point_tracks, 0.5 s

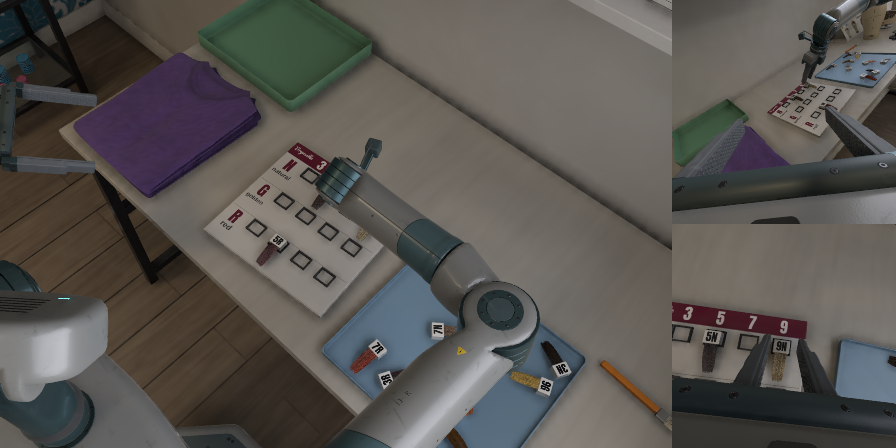R 85 -29 1254, 29 14 95, 78 54 -32, 42. L -435 -160 1096, 92 4 40, 14 90 -41, 128. Base. Camera 1103, 2 -54 -84
0: (362.4, 197.9, 1.141)
1: (365.0, 200.4, 1.264)
2: (389.7, 216.6, 1.245)
10: (10.8, 124.7, 1.048)
11: (86.5, 168.2, 1.065)
12: (88.6, 97.2, 1.126)
base: (0.000, 0.000, 0.000)

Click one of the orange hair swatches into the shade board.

0: (362.0, 240.4, 1.064)
1: (367.0, 240.7, 1.187)
2: (391.5, 260.6, 1.165)
10: (11.0, 124.6, 1.048)
11: (86.7, 168.2, 1.065)
12: (88.7, 97.1, 1.126)
